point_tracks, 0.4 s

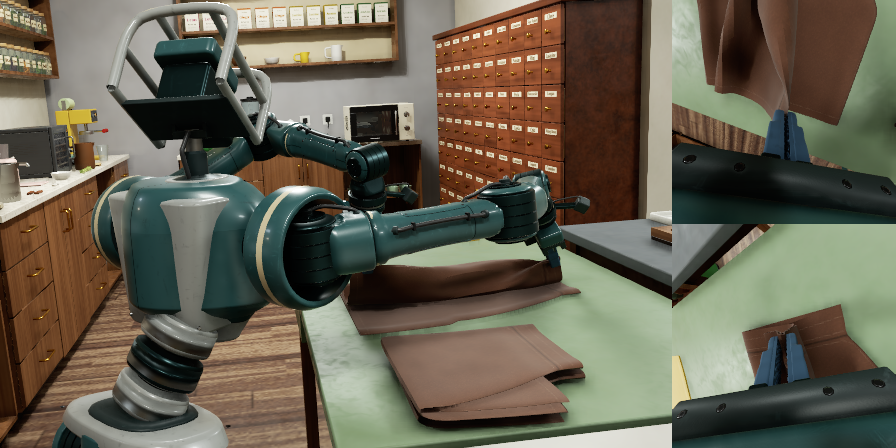R 457 74 1480, 39 69 60, 13 61 -78, 9. L 59 79 1333, 1 90 44, 14 43 -89, 3. Base. Camera 1238, -6 -98 -18
0: (539.5, 218.1, 1.408)
1: (549.2, 253.5, 1.491)
2: (554.3, 262.3, 1.469)
10: (366.4, 207.3, 1.281)
11: (367.1, 267.7, 1.323)
12: (365.0, 261.9, 1.343)
base: (0.000, 0.000, 0.000)

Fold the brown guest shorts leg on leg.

0: (544.4, 228.3, 1.400)
1: (551.6, 262.9, 1.486)
2: (556.1, 271.3, 1.466)
10: (370.9, 239.9, 1.260)
11: (370.7, 298.7, 1.308)
12: (368.3, 291.1, 1.330)
